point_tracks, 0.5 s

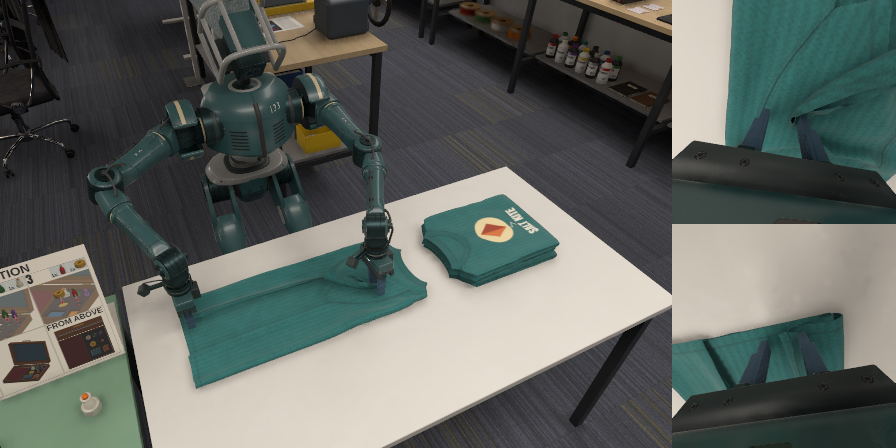R -396 252 1322, 0 75 66, -43 -60 68, 40. L 115 175 1389, 6 81 58, -42 -51 75, 39. Base. Camera 1084, -1 -75 -66
0: (178.4, 286.9, 1.242)
1: (190.6, 324.7, 1.302)
2: (185.6, 308.6, 1.342)
10: (375.2, 251.7, 1.320)
11: (370.7, 278.5, 1.412)
12: (380.8, 291.1, 1.367)
base: (0.000, 0.000, 0.000)

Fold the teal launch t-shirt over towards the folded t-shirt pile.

0: (177.6, 281.3, 1.202)
1: (190.2, 320.5, 1.261)
2: (185.0, 304.1, 1.302)
10: (375.5, 240.9, 1.296)
11: (370.0, 267.6, 1.391)
12: (380.3, 280.7, 1.347)
